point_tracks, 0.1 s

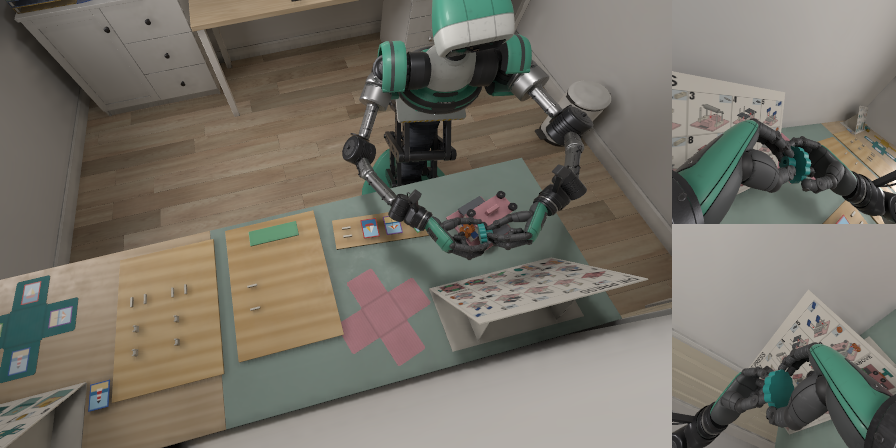R 381 29 848, 99 -7 -7, 3 91 -40, 54, tips 15 11 124, 24 78 126, 6 80 125, -10 40 66, -22 40 59. L 411 23 840, -88 19 44, 5 -88 47, 9, tips 16 -35 125, 24 -58 125, 7 -60 126, -10 -43 56, -22 -42 51. Base. Camera 1021, -4 -43 -90
0: (432.5, 237.1, 0.857)
1: (475.5, 221.4, 0.863)
2: (481.5, 247.2, 0.833)
3: (0.015, 0.011, 0.124)
4: (0.024, 0.078, 0.126)
5: (0.006, 0.080, 0.125)
6: (-0.010, 0.040, 0.066)
7: (-0.022, 0.040, 0.059)
10: (544.7, 222.9, 0.787)
11: (490.5, 226.7, 0.847)
12: (492.5, 236.5, 0.833)
13: (0.016, -0.035, 0.125)
14: (0.024, -0.058, 0.125)
15: (0.007, -0.060, 0.126)
16: (-0.010, -0.043, 0.056)
17: (-0.022, -0.042, 0.051)
base: (0.000, 0.000, 0.000)

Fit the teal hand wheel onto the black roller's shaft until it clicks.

0: (432.5, 237.0, 0.857)
1: (476.3, 224.5, 0.859)
2: (480.8, 243.7, 0.837)
3: (0.017, 0.035, 0.121)
4: (0.023, 0.067, 0.124)
5: (0.006, 0.069, 0.122)
6: (-0.010, 0.040, 0.063)
7: (-0.021, 0.040, 0.058)
10: (544.8, 222.9, 0.787)
11: (490.5, 226.5, 0.847)
12: (492.6, 236.7, 0.833)
13: (0.016, -0.034, 0.125)
14: (0.024, -0.060, 0.125)
15: (0.007, -0.061, 0.126)
16: (-0.010, -0.043, 0.055)
